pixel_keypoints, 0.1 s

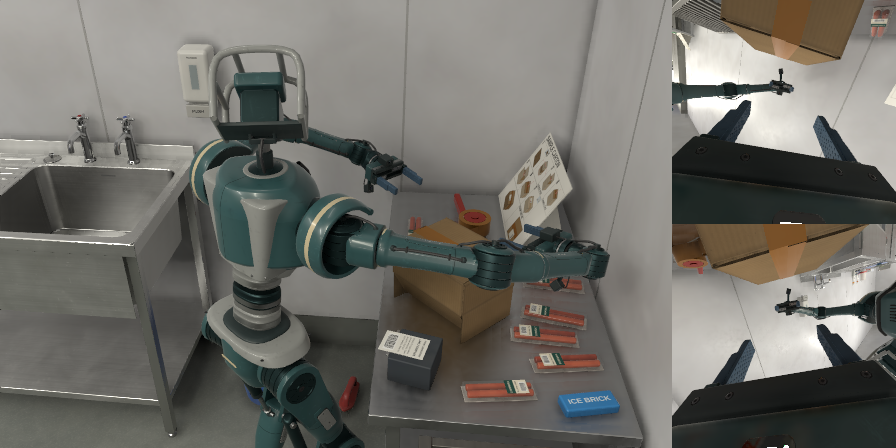R 447 29 1605, -61 -27 74, -78 34 -52, 88. L 203 -113 1869, 62 51 -60, 78 -32 54, 88. Base. Camera 1174, -2 -86 -52

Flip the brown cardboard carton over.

R720538501692505501664528501 L542412501582433501555449501 B483493474
